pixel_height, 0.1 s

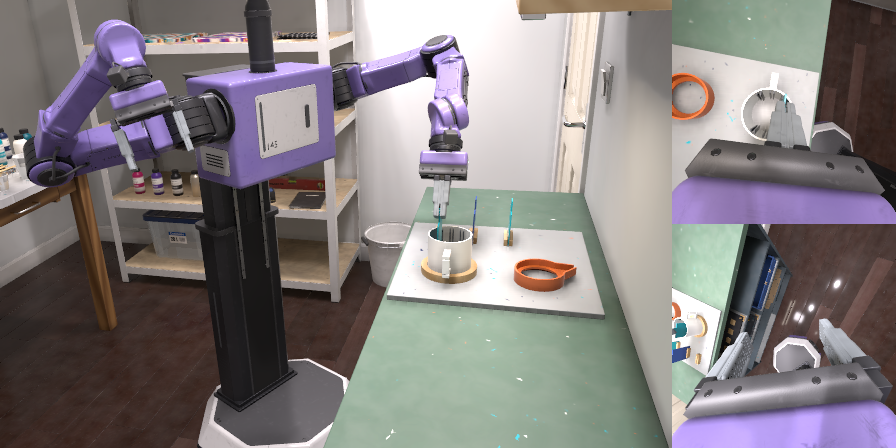R -327 270 1040, 30 90 -31, -93 21 -28, 94. L 193 439 1136, -15 84 -52, -96 0 27, 2. Base. Camera 584, -2 37 93, 100 4 0

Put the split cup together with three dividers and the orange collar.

R160154314 L438224117500500500498 B500500500
